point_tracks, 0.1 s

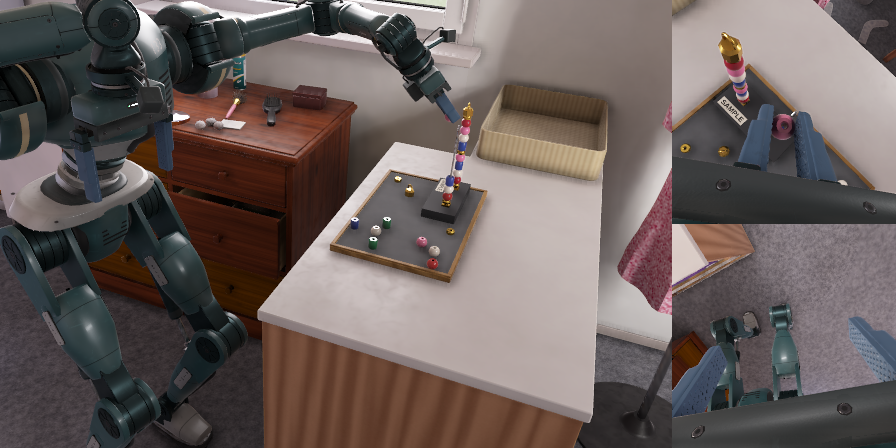R -278 -66 819, -5 85 52, -56 40 -72, 110. L 236 -228 1246, 59 62 52, 20 51 -84, 20. Base. Camera 685, 5 -85 -52
0: (118.1, 88.9, 0.757)
1: (166.8, 158.9, 0.866)
2: (89.0, 192.2, 0.773)
10: (419.5, 68.7, 1.184)
11: (453.2, 115.9, 1.229)
12: (446.3, 108.9, 1.263)
base: (0.000, 0.000, 0.000)

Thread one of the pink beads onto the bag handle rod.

0: (118.4, 89.2, 0.757)
1: (167.0, 159.1, 0.866)
2: (89.3, 192.5, 0.773)
10: (429.3, 68.9, 1.177)
11: (461.2, 114.4, 1.230)
12: (457.6, 110.9, 1.247)
